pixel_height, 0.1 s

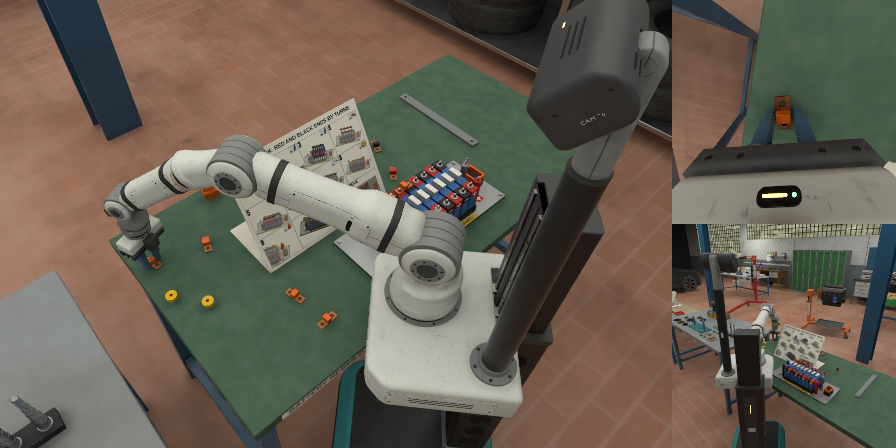R -495 1103 815, 0 100 -1, 47 1 88, 28. Base. Camera 1117, -1 76 65, 100 1 0

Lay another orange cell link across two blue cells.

R151259014500500500483 B500500500
